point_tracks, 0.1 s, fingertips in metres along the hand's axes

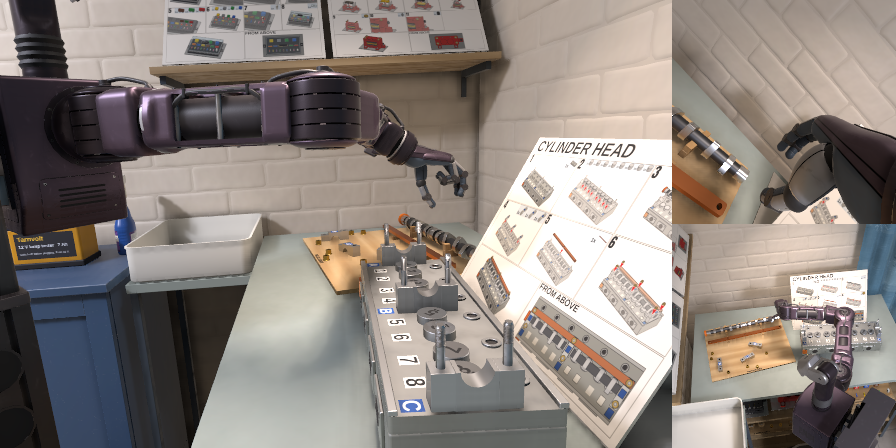R 209 -53 840, 36 91 19, 92 -38 12, 44, tips 12 11 104, 20 68 105, 5 68 105, -8 34 55, -18 33 50. Base. Camera 294, -5 -98 -21
0: (423.9, 136.1, 0.817)
1: (429.1, 201.8, 0.836)
2: (458.7, 189.2, 0.843)
3 thumb: (0.012, 0.011, 0.104)
4 index: (0.020, 0.068, 0.105)
5 middle: (0.005, 0.068, 0.105)
6 ring: (-0.008, 0.034, 0.055)
7 little: (-0.018, 0.033, 0.050)
base: (0.000, 0.000, 0.000)

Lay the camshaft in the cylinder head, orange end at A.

0: (424.1, 136.5, 0.872)
1: (429.2, 198.1, 0.891)
2: (457.0, 186.1, 0.899)
4 index: (0.020, 0.069, 0.105)
5 middle: (0.005, 0.069, 0.105)
